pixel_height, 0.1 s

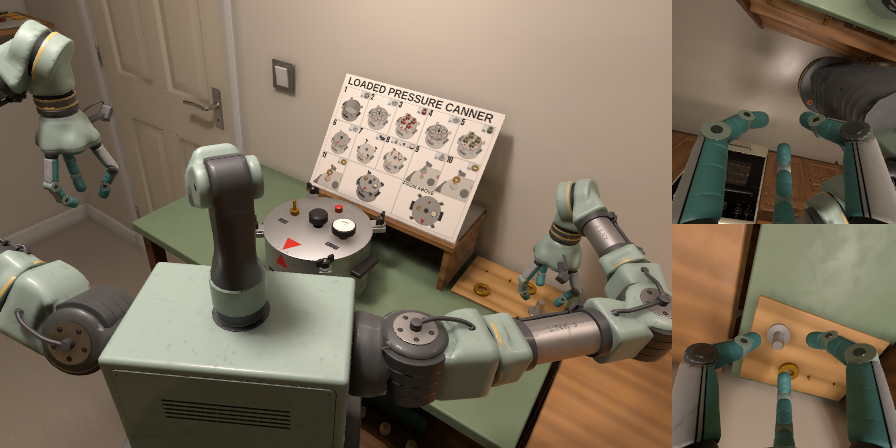R 484 693 757, -1 100 -1, -69 0 73, 59, tips 0 -38 146, 33 18 147, -32 19 147. L -428 442 708, 0 100 0, 99 0 16, 41, tips 0 29 146, 25 -14 146, -25 -14 146. Base. Camera 771, 2 57 82, 100 -4 0

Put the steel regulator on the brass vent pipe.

R545294070500500499501t500500500i500500500m500500500 L084191329500500500501t500500500i500499500m500500500 B500500500
